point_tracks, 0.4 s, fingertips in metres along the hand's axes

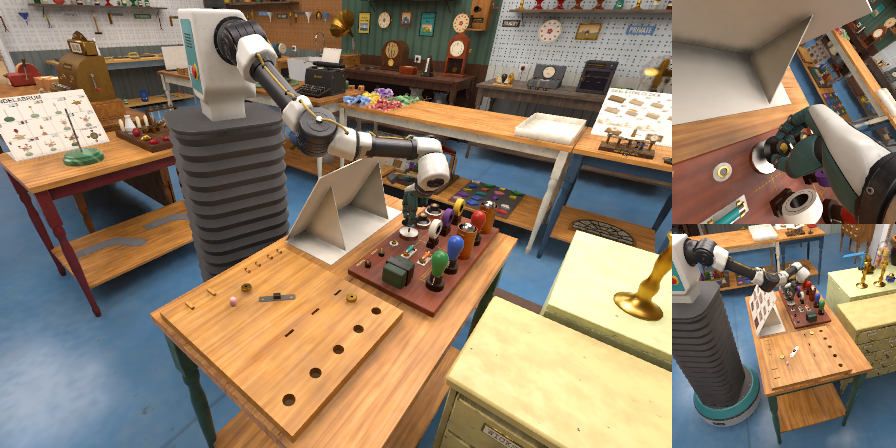R 231 -22 1076, -2 86 51, -3 -51 86, 22, tips 15 26 124, 24 63 125, 6 65 125, -10 43 56, -22 41 51. Base. Camera 597, 1 -86 -51
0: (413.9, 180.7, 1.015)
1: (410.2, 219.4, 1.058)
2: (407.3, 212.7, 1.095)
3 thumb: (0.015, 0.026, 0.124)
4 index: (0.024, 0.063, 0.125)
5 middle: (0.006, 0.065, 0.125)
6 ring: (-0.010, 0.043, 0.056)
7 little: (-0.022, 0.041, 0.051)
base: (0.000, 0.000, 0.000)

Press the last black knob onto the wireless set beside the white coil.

0: (413.9, 181.2, 1.011)
1: (409.7, 218.8, 1.061)
2: (407.9, 214.3, 1.085)
3 thumb: (0.015, 0.036, 0.122)
4 index: (0.023, 0.058, 0.124)
5 middle: (0.006, 0.059, 0.123)
7 little: (-0.021, 0.041, 0.051)
